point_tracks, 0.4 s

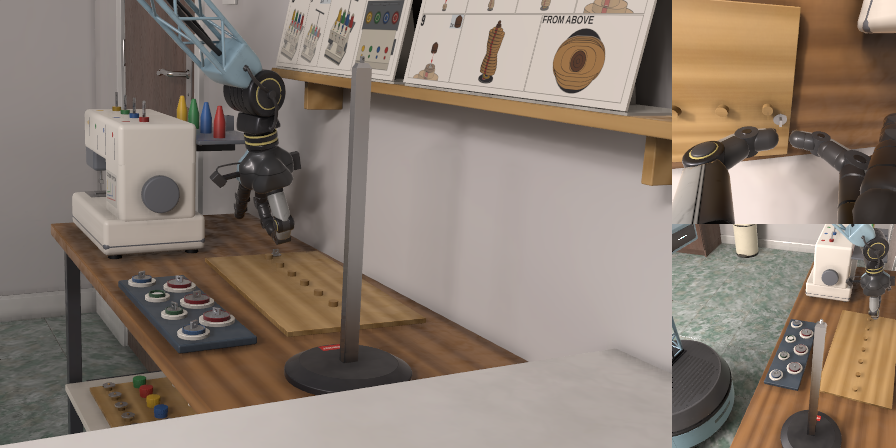R -112 23 1674, 11 91 39, -38 -33 86, 13, tips 0 -19 157, 30 125 157, 0 17 160, -30 125 157. Camera 418, 4 -98 -21
0: (265.7, 174.9, 1.627)
1: (277.5, 238.6, 1.660)
2: (271.7, 232.6, 1.688)
3: (0.000, -0.019, 0.157)
4: (0.030, 0.125, 0.157)
5: (0.000, 0.017, 0.160)
6: (-0.030, 0.125, 0.157)

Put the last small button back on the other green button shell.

0: (268.6, 185.6, 1.635)
1: (277.6, 249.6, 1.665)
2: (272.9, 243.4, 1.694)
3: (0.000, -0.019, 0.158)
